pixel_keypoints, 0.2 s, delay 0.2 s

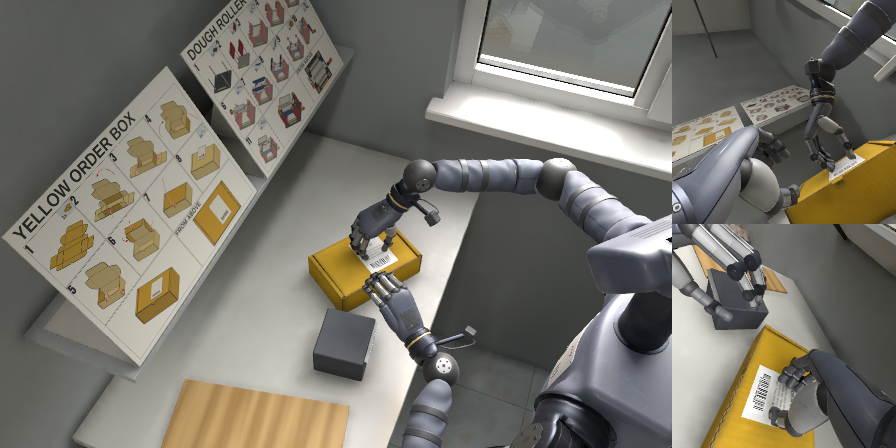R 92 63 1531, -1 65 76, -92 30 -26, 36, tips 15 22 124, 21 73 126, 4 72 125, -12 72 122, -28 74 109. L 100 141 1408, -49 -28 82, 24 87 44, 40, tips 15 -19 124, 21 -74 125, 4 -74 125, -12 -75 121, -28 -77 109. Base. Camera 1286, 0 -65 -76

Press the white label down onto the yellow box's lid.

R546496487553541487534549488t500500500i500500500m500500500r500500500l500500500 L577627501547614502541576500t500500500i500500500m500500500r500500500l500500500 B500500500
